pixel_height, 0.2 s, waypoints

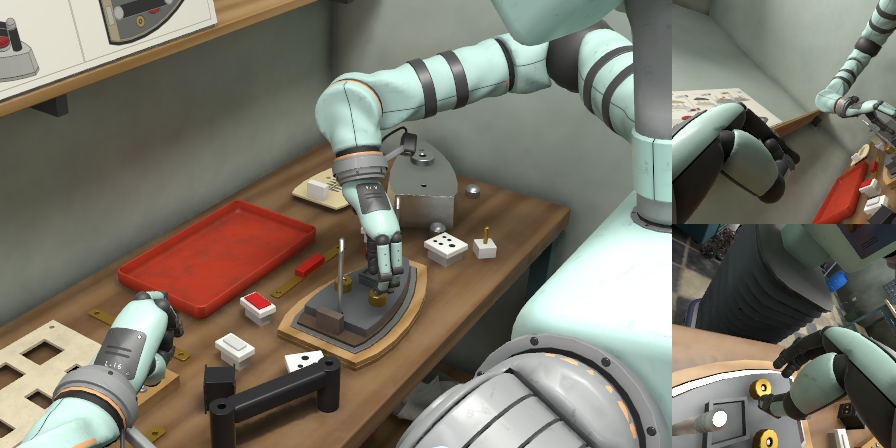R 66 581 918, 0 100 0, 27 0 -96, 30, tips 13 18 105, 20 61 105, 5 61 106. L -134 484 665, 18 53 83, -12 85 -51, 0, tips 18 -37 67, 15 -39 104, 5 -37 62. Base. Camera 650, 1 49 87, 100 -3 0

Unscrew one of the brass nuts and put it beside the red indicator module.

R377281059500500500496t500503499i500499499m500498500 Lt500500500i500499501m500500500 B500500500
